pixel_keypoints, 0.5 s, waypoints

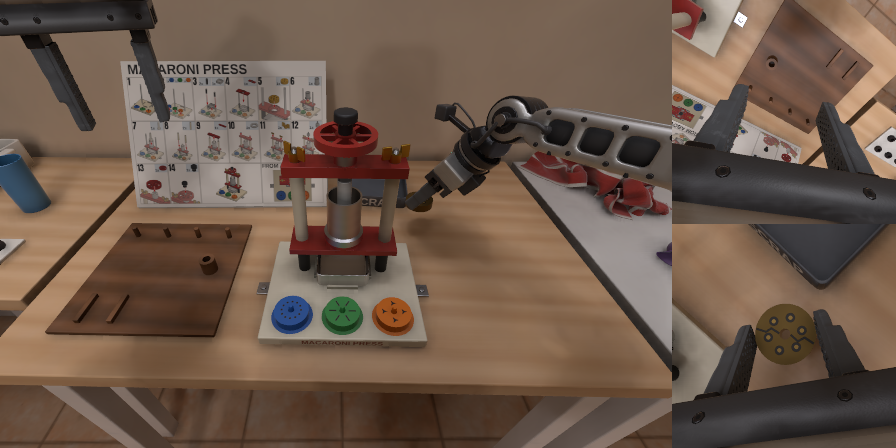R 162 -55 601, -42 42 80, 64 -49 60, 50. L -216 -114 321, 0 77 64, -94 22 -26, 60. Base. Head 0 40. Camera 1206, 0 -77 -64

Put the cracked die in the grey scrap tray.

R566367614532414649559408598 L222120500 E501500
